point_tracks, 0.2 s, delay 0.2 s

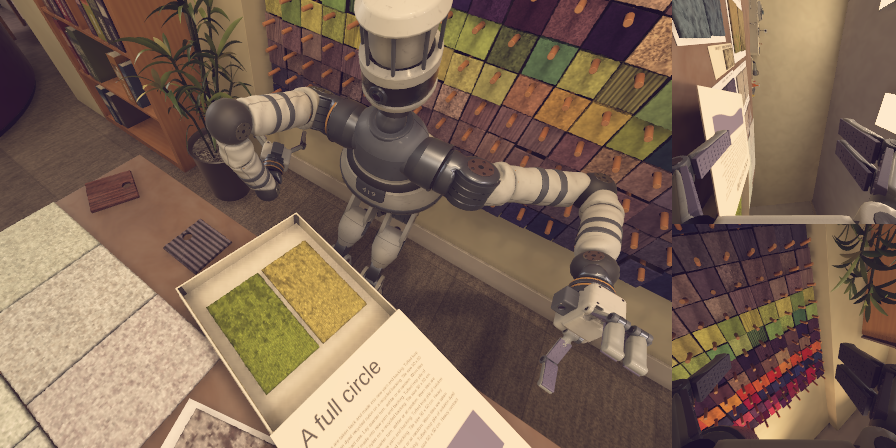R -163 -306 960, 13 -90 41, -95 -24 -22, 120. L 327 206 413, -59 54 -60, 18 -64 -75, 120. Camera 609, 7 -59 -80
0: (274.7, 156.4, 0.911)
1: (304.5, 131.8, 0.976)
2: (260.3, 118.1, 0.945)
10: (587.1, 312.9, 0.485)
11: (624.9, 361.1, 0.361)
12: (542.7, 389.0, 0.465)

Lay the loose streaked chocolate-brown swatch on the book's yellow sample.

0: (259.4, 162.0, 0.819)
1: (291.8, 160.7, 0.936)
2: (247.2, 143.8, 0.919)
10: (587.0, 312.7, 0.485)
11: (624.7, 360.7, 0.361)
12: (542.6, 388.7, 0.466)
